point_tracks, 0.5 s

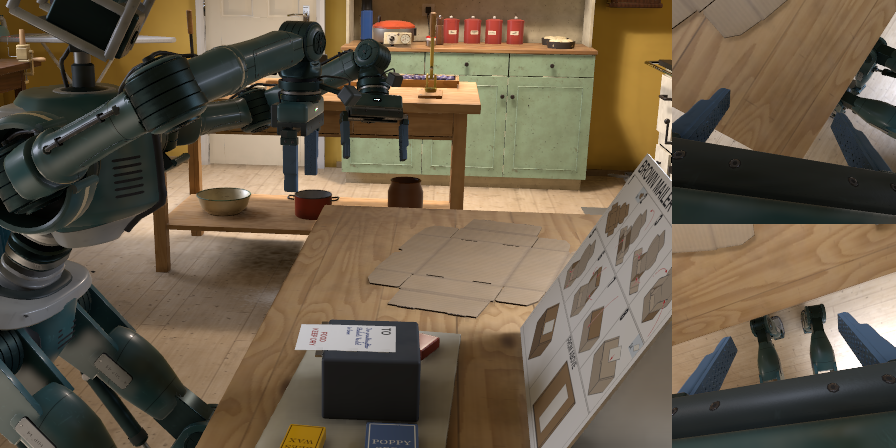R -55 -77 1433, -1 96 27, -22 26 -94, 110. L 80 -144 1846, 2 99 -17, -97 -3 -26, 110. Base. Camera 500, 1 -96 -27
0: (300.1, 98.8, 1.400)
1: (310.7, 166.1, 1.494)
2: (289.4, 183.7, 1.372)
10: (372.6, 96.1, 1.866)
11: (343.4, 151.1, 1.829)
12: (404.2, 154.1, 1.863)
base: (0.000, 0.000, 0.000)

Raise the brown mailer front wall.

0: (300.1, 99.0, 1.400)
1: (310.7, 166.2, 1.494)
2: (289.3, 183.9, 1.372)
10: (386.5, 85.3, 1.796)
11: (357.5, 147.1, 1.787)
12: (423.0, 143.4, 1.790)
